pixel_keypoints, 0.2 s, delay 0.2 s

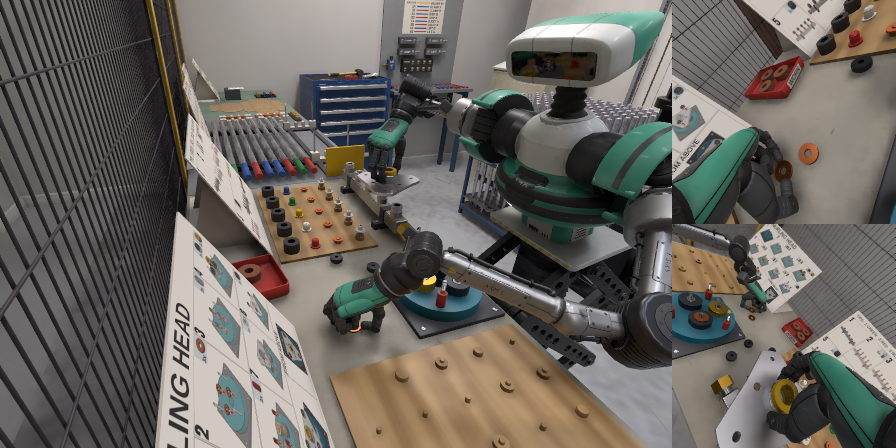R 129 -123 900, -1 88 48, -70 33 -63, 39, tips 17 19 124, 24 73 125, 6 73 125, -10 43 55, -22 42 51. L 32 197 665, -2 87 48, 98 11 -16, 14, tips 17 -27 106, 17 -67 107, 7 -44 68, -10 -40 60, -21 -39 55. Base. Camera 480, 1 -88 -48

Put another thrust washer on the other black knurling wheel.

R554354499555423494545428504t502535488i498482495m500484494r500500500l500500500 L519568488522647491511645488t500497500i500502500m500500497r500500498l500499498 B500500500
